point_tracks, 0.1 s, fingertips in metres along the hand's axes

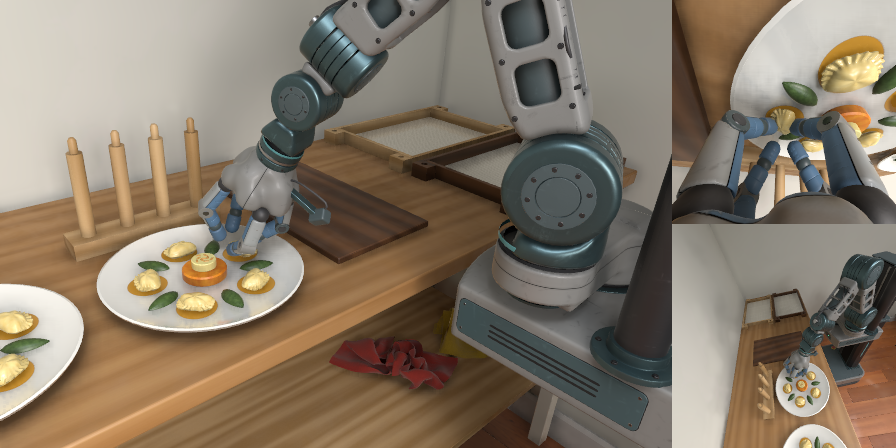R -154 16 840, -46 66 60, -87 -20 -45, 25, tips 0 -24 156, 22 0 156, 0 20 155, -21 0 155. Base. Camera 435, 4 -89 -45
0: (263.4, 177.6, 0.769)
1: (247.0, 236.6, 0.851)
2: (218.5, 231.0, 0.830)
3 thumb: (0.000, -0.024, 0.156)
4 index: (0.022, 0.000, 0.156)
5 middle: (0.000, 0.020, 0.155)
6 ring: (-0.021, 0.000, 0.155)
base: (0.000, 0.000, 0.000)

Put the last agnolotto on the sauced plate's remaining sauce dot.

0: (261.7, 174.4, 0.769)
1: (250.0, 234.6, 0.854)
2: (212.3, 227.1, 0.828)
3 thumb: (0.000, -0.032, 0.157)
4 index: (0.032, 0.000, 0.157)
5 middle: (0.000, 0.031, 0.157)
6 ring: (-0.032, 0.000, 0.157)
